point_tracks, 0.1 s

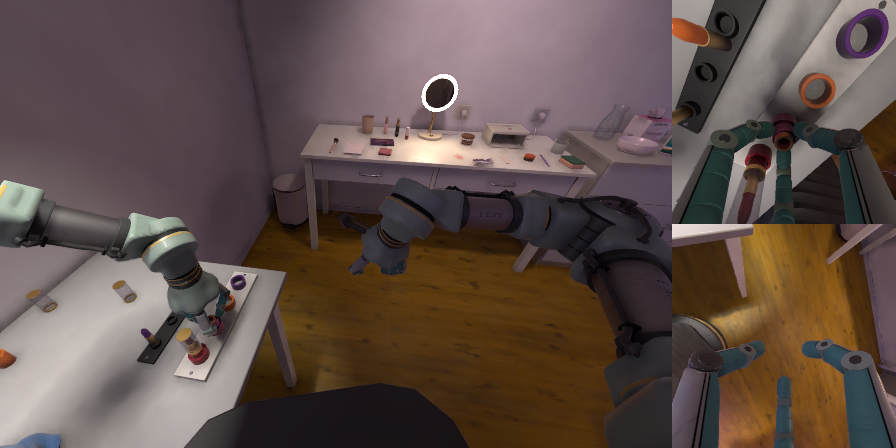R 82 87 580, -12 47 88, 83 -43 35, 49, tips 0 -33 146, 28 16 146, -28 17 146. L -285 218 581, 0 77 63, 54 -53 65, 26, tips 0 21 146, 18 -11 146, -19 -11 146. Base. Camera 586, 0 -77 -64
0: (386.9, 240.0, 0.475)
1: (358.8, 268.9, 0.568)
2: (382.6, 254.3, 0.592)
3: (0.000, -0.033, 0.146)
4: (0.028, 0.016, 0.146)
5: (-0.028, 0.017, 0.146)
10: (190.8, 286.0, 0.505)
11: (218.3, 311.0, 0.596)
12: (200.9, 326.7, 0.566)
13: (0.000, 0.021, 0.146)
14: (0.018, -0.011, 0.146)
15: (-0.019, -0.011, 0.146)
base: (0.000, 0.000, 0.000)

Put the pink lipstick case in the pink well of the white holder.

0: (386.9, 240.0, 0.475)
1: (358.8, 269.0, 0.568)
2: (382.7, 254.3, 0.592)
5: (-0.029, 0.017, 0.146)
10: (186.1, 280.9, 0.489)
11: (218.0, 303.6, 0.587)
12: (194.2, 324.8, 0.548)
13: (0.000, 0.028, 0.146)
14: (0.025, -0.015, 0.146)
15: (-0.025, -0.015, 0.146)
